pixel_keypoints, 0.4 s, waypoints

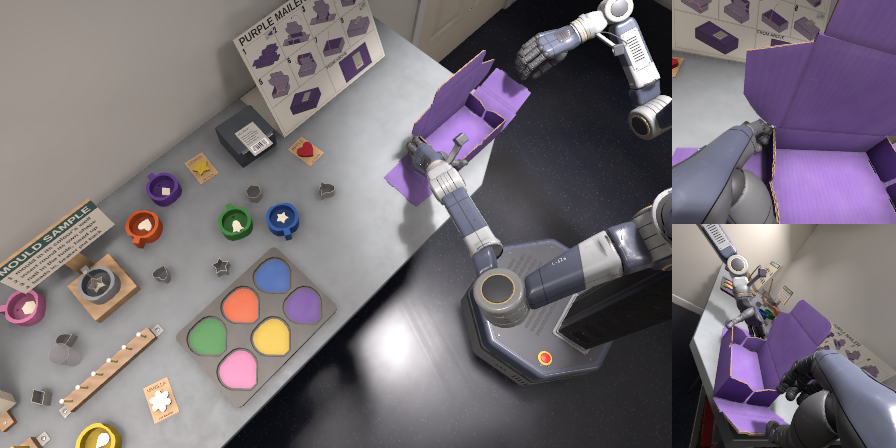R 520 -400 1318, -38 51 77, -85 12 -51, 32, tips 15 23 125, 21 70 125, 4 70 125, -12 71 122, -27 73 109. L 283 -195 1328, 55 -21 81, 78 47 -40, 96, tips 16 24 115, 22 -124 112, 4 -122 115, -13 -118 115, -27 -112 97. Base. Camera 1183, 1 -40 -92

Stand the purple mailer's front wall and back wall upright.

R731202527703258521693259512t500499500i500500500m500500500r500500500l500500500 L585397501622404502585378501t498505497i499504503m501502502r500501501l499497497 B500500500
